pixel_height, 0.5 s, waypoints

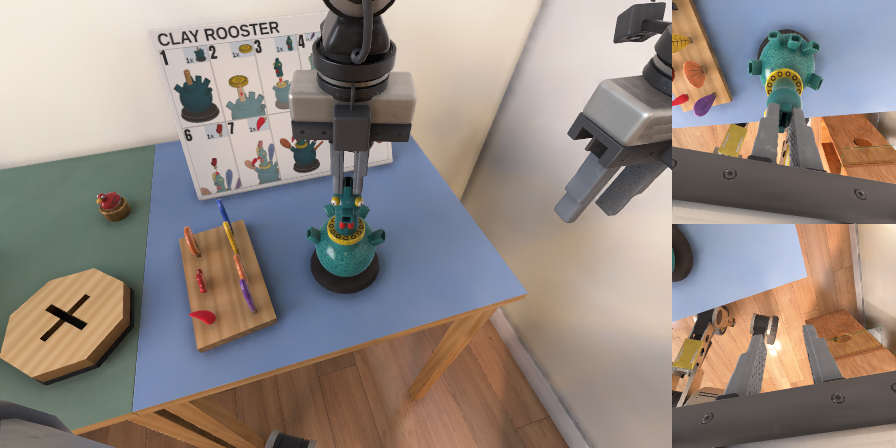R 251 237 223, 0 100 0, 98 0 20, 37. L 14 266 288, 0 100 0, 100 0 -3, 11. Base. Head 13 50. Camera 467, 0 77 64, 100 0 0

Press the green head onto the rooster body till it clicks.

R591203231 L347179202500500500526 B500500500
